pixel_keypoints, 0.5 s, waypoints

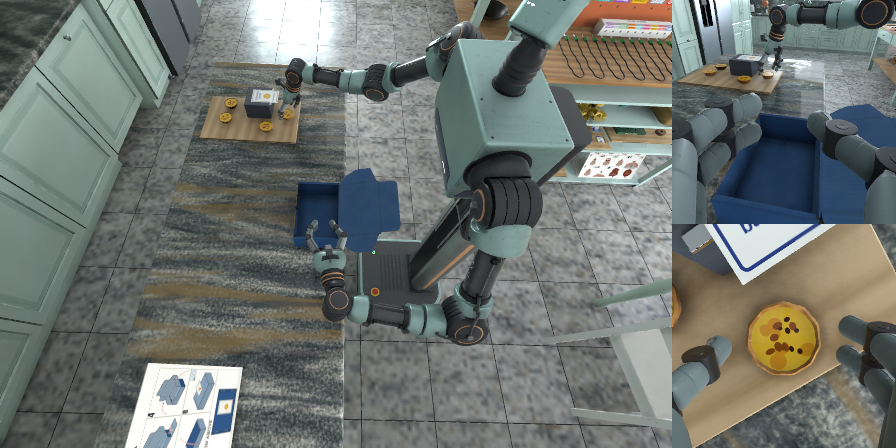R -218 -509 1343, -29 28 91, 52 -76 40, 76, tips 0 -47 146, 12 46 147, -12 46 146. L -35 6 871, -16 -83 53, 99 -11 12, 32, tips 0 25 145, 12 -24 146, -12 -24 147. Base. Camera 1910, 3 -45 -89

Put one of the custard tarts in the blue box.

R455308513445342514456326510t500503500i500496500m500496500 L493557500495500499480503501t500500500i500500500m500501499 B500500500
